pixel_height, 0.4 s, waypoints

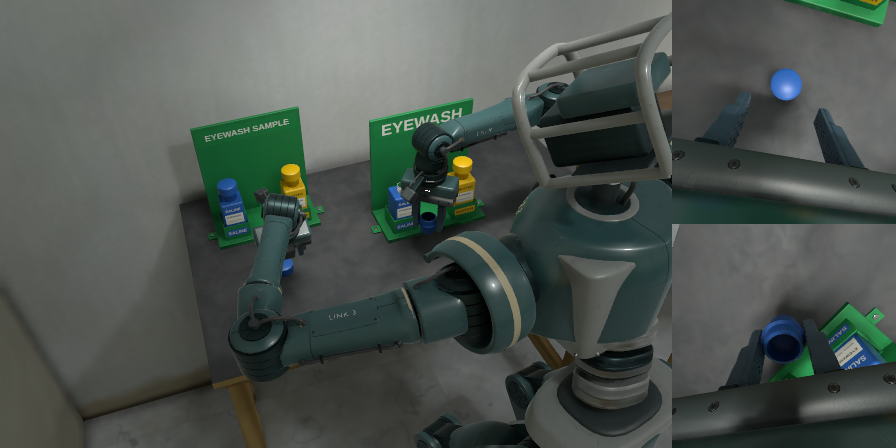R 148 887 992, 1 100 -1, -92 1 38, 41. L -169 913 942, -12 91 40, 96 0 30, 69. Base. Camera 997, -4 66 75, 100 6 0

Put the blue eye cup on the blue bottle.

R415195147499422501494 L282253084 B499500500
